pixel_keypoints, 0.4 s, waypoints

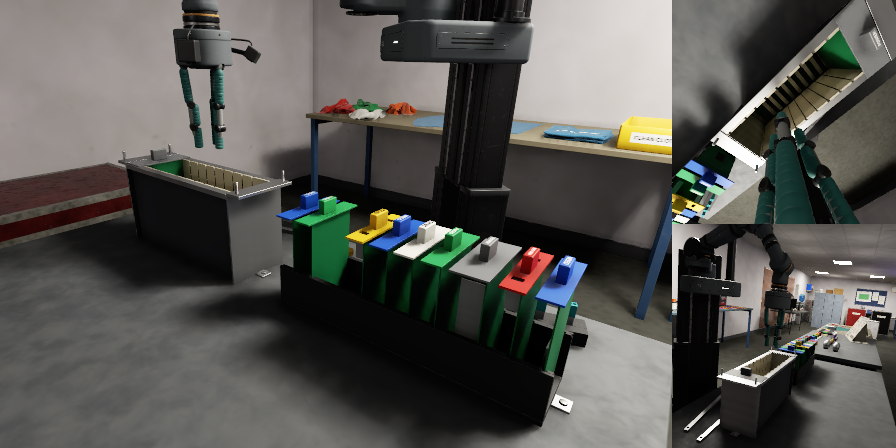R -246 -166 847, -2 93 37, -79 -25 57, 32. Base. Camera 408, 2 -93 -36

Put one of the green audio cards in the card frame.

R424283386438392390417386394 B500500500
